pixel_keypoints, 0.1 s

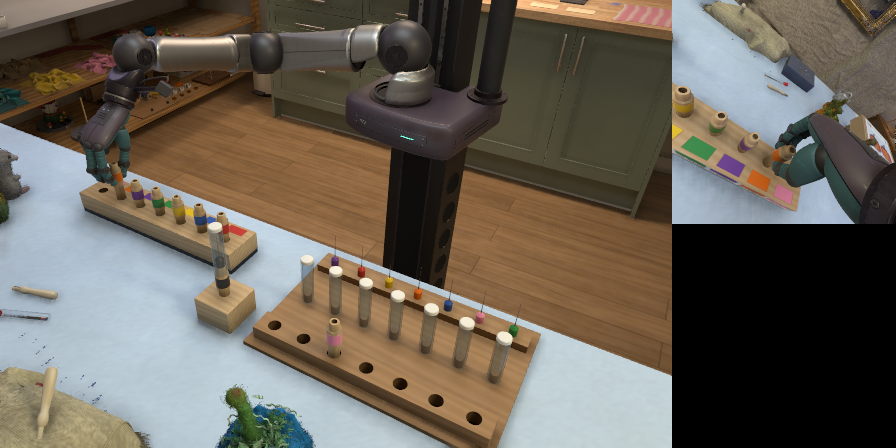R -437 -96 1096, -2 82 58, -51 49 -71, 14, tips 15 31 124, 24 61 126, 6 59 125, -10 43 56, -22 42 51. Base. Camera 666, 1 -81 -58

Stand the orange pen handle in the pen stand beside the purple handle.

R269351506286430501278437510t501516495i498490497m500493497r500500500l501499500 B500500500
